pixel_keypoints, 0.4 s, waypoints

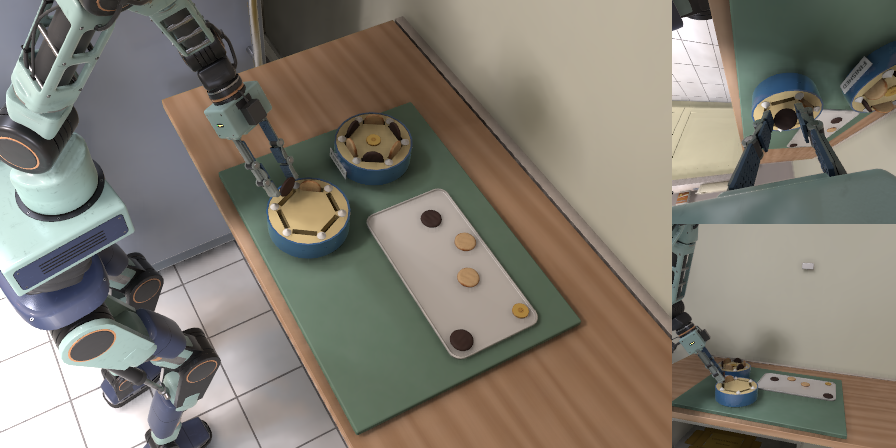R -106 -85 1363, 43 76 49, 59 -65 48, 40. Camera 1180, 1 -58 -82

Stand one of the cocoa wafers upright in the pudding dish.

R411355506433447507451420504
